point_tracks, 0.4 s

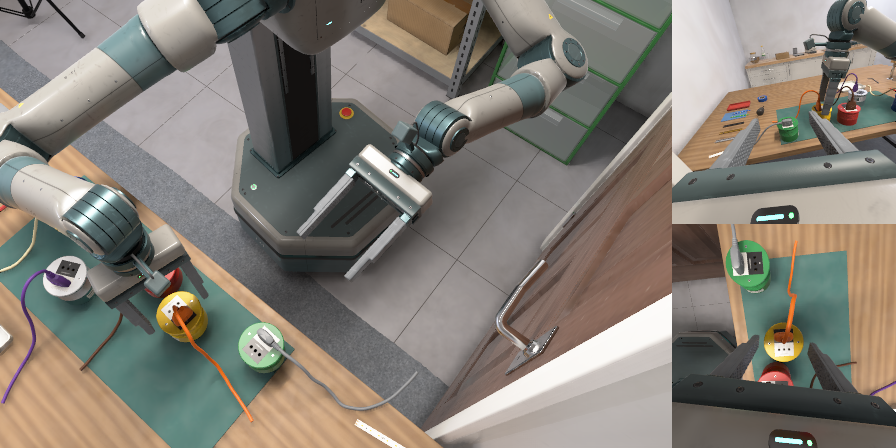R -266 137 886, 10 55 83, -80 54 -26, 90. L -11 42 818, -68 73 -7, -72 -63 30, 90. Camera 1719, 0 -43 -90
0: (144.6, 271.7, 0.787)
1: (202.4, 287.6, 0.901)
2: (143.6, 326.1, 0.872)
10: (380.7, 193.0, 0.826)
11: (302.5, 227.7, 0.835)
12: (354.1, 274.5, 0.801)

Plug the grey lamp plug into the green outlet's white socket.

0: (113.3, 245.0, 0.700)
1: (181.6, 266.1, 0.814)
2: (115.5, 308.2, 0.785)
10: (380.8, 192.9, 0.827)
11: (302.6, 227.7, 0.835)
12: (354.3, 274.5, 0.801)
